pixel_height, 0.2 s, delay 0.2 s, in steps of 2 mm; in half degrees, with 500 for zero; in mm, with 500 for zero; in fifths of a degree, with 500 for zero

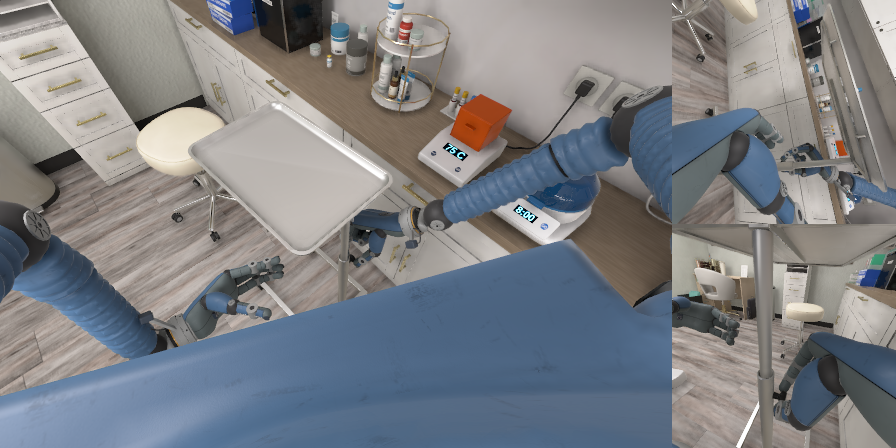R 52 859 458, -36 88 -29, -72 -7 69, 9, tips 24 48 198, 30 94 198, 11 72 101, -18 69 90. L -179 759 311, 99 -12 8, 3 -38 -93, 154, tips 26 17 196, 37 -167 199, 7 -168 200, -22 -169 194. Head -16 56. Camera 1469, 0 83 56, 100 0 0

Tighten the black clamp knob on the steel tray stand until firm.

R351254306494499493491t507530491i502484495m500500500r500499500 L268285355500500500500
